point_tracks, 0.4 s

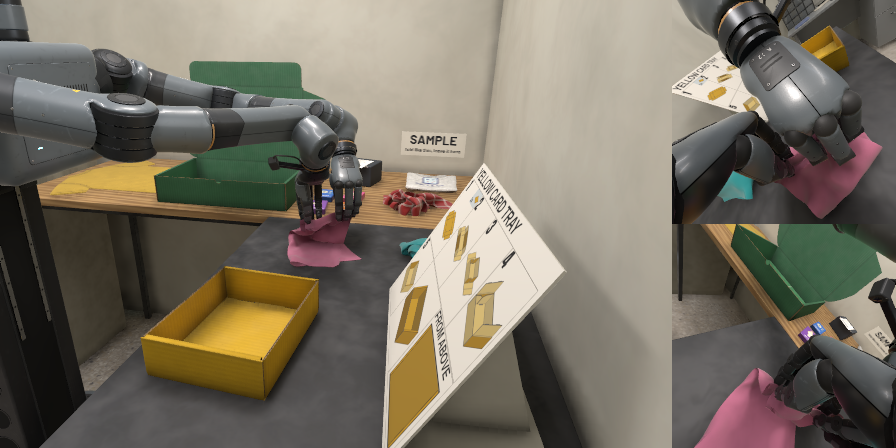R -69 -17 1068, 3 94 33, -18 -32 93, 0, tips 16 40 123, 24 54 125, 6 54 125, -13 48 121. L 12 -26 1076, -1 95 33, -19 -32 93, 0, tips 16 -37 125, 24 -53 126, 6 -52 126, -13 -47 121. Base. Camera 444, 1 -93 -35
0: (303.1, 165.4, 1.028)
1: (306.3, 217.0, 1.059)
2: (305.3, 214.4, 1.077)
3: (0.016, 0.040, 0.123)
4: (0.024, 0.054, 0.125)
5: (0.006, 0.054, 0.125)
6: (-0.013, 0.048, 0.121)
10: (340.7, 162.1, 1.037)
11: (339.3, 211.0, 1.085)
12: (341.0, 213.5, 1.067)
13: (0.016, -0.037, 0.125)
14: (0.024, -0.053, 0.126)
15: (0.006, -0.052, 0.126)
16: (-0.013, -0.047, 0.121)
base: (0.000, 0.000, 0.000)

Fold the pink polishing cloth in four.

0: (305.3, 175.6, 1.011)
1: (308.5, 227.4, 1.044)
2: (307.5, 224.4, 1.063)
3: (0.018, 0.048, 0.120)
4: (0.023, 0.047, 0.122)
5: (0.006, 0.051, 0.123)
10: (343.4, 173.1, 1.020)
11: (341.7, 221.8, 1.071)
12: (343.5, 224.7, 1.052)
13: (0.018, -0.055, 0.119)
14: (0.023, -0.042, 0.122)
15: (0.006, -0.045, 0.123)
base: (0.000, 0.000, -0.001)
